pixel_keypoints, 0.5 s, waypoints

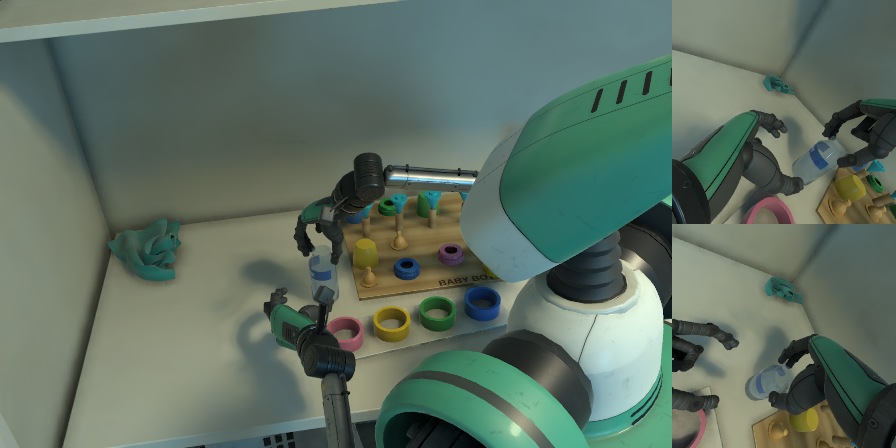R -29 55 1264, 5 81 58, -82 -29 49, 45, tips 15 16 124, 24 76 125, 6 77 125, -10 43 58, -22 41 52. L -57 140 1221, 27 -26 93, 96 10 -25, 74, tips 15 -2 124, 24 -91 126, 6 -91 125, -10 -40 66, -22 -39 59. Base. Camera 883, -6 -82 -57

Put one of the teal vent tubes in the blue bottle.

R489430512507517510477500513t500497500i500504500m500503500r500498507l501498508 L446650500491616501445606499t500499500i500500500m500500500r500500500l500500500 B500500500
